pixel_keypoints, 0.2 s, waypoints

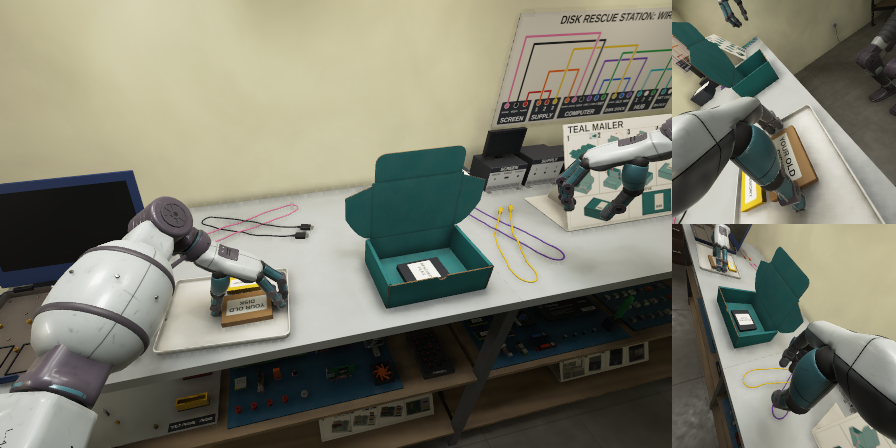R 526 -36 682, 2 81 59, -80 -34 50, 44, tips 21 26 153, 30 90 154, 6 90 154. L -193 177 723, 3 81 58, -98 14 -15, 119, tips 21 12 152, 30 -128 154, 6 -129 154. Base. Camera 586, -2 -81 -58

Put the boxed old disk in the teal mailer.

R778392500767479503735466498t500500500i500500500m500500500 L401559501381628501442612501t500498501i500501501m500500501 B500500500
